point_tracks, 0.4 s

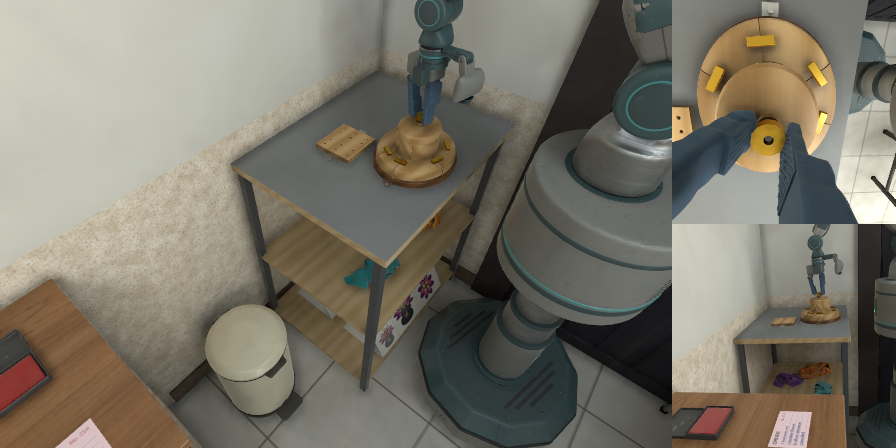R 222 -262 993, 5 72 69, 57 55 -61, 27. Base. Camera 705, 0 -67 -75
0: (430.6, 68.8, 0.910)
1: (418.5, 113.1, 1.007)
2: (432.0, 120.4, 0.979)
base: (0.000, 0.000, 0.000)

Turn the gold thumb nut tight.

0: (429.7, 68.9, 0.910)
1: (421.6, 113.6, 1.006)
2: (419.1, 120.6, 0.980)
